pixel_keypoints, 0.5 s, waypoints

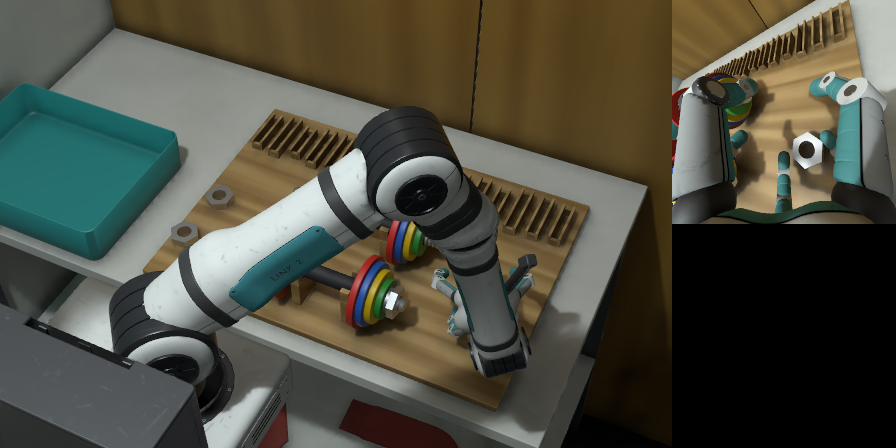R 231 98 1631, 3 -29 96, 3 96 29, 101, tips 0 -59 147, 56 -18 146, 34 48 146, -34 47 146, -56 -18 147. Base. Camera 1354, -3 -69 -73

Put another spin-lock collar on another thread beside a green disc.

R648643508640551508639651506t500503500i497501500m498497500r502497500l503502500 B500500500
